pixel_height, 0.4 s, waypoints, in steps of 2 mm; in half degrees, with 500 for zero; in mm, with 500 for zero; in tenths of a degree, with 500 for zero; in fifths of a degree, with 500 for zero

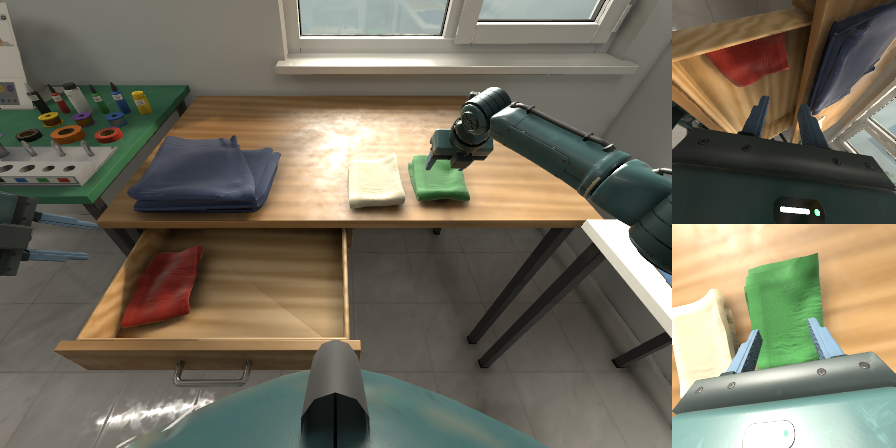R 259 397 583, 4 86 51, 100 -1 -6, 65. L -425 367 320, 42 76 50, 19 -62 77, 41. Base. Head 0 46. Camera 1229, 0 72 70, 100 0 0

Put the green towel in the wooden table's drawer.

R438171398499507500500 L081239431500499500500 B500500500
